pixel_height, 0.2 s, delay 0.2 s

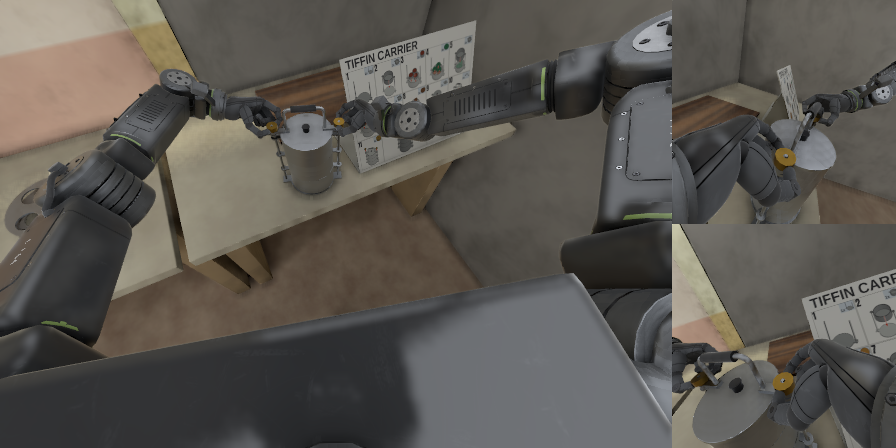R 1 422 483, -84 54 -4, -4 0 100, 10, tips 15 23 91, 15 54 92, 5 38 52, -9 36 47, -18 35 42. L -144 423 465, 67 54 -50, -59 0 -81, 11, tips 14 -23 91, 15 -54 92, 5 -38 52, -8 -36 47, -18 -36 42. Base. Camera 615, 0 89 46, 100 0 0

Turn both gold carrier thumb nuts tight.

R335124194500481500505t500496500i500504499m500500500r500500500l501499501 L274129193500482500504t500502500i499497499m500500501r500500500l500500500 B500500500
